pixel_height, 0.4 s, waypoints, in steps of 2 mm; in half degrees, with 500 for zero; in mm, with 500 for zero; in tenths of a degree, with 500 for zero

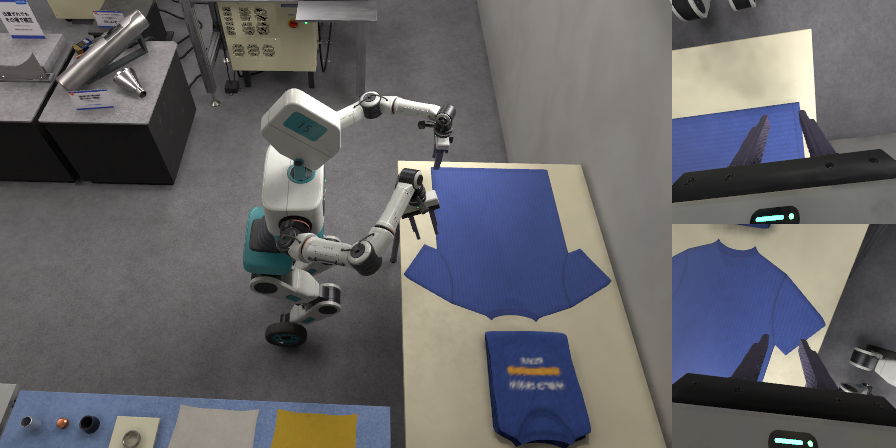R 287 1454 954, 30 94 -17, -95 28 -14, 53. L 383 1561 1380, 0 100 0, 4 0 100, 52. Base. Camera 2446, -2 83 56, 100 2 0

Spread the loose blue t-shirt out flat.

R420252461517544514500 L435162436499501500500 B500500500
